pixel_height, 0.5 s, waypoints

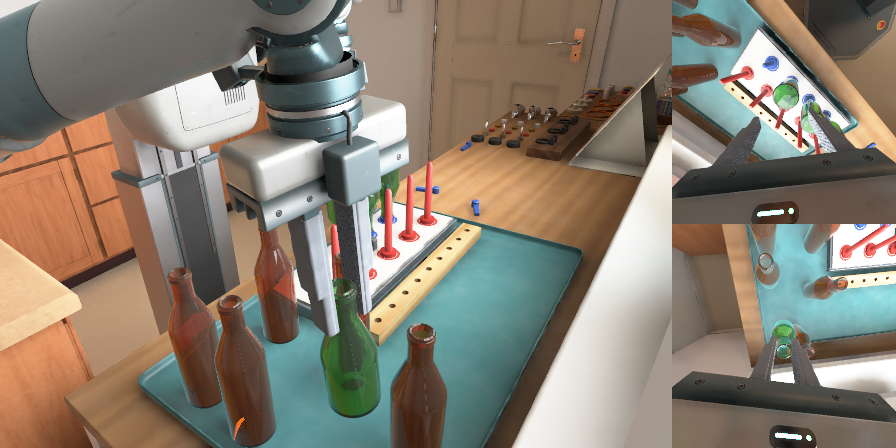R -7 248 315, 6 100 7, 78 -9 62, 26. L 20 279 769, 16 98 -12, -24 16 96, 88. Base. Camera 498, -2 47 88, 100 5 0

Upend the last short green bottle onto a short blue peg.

R333149369546492455475 L381118286455500534500 B500500500
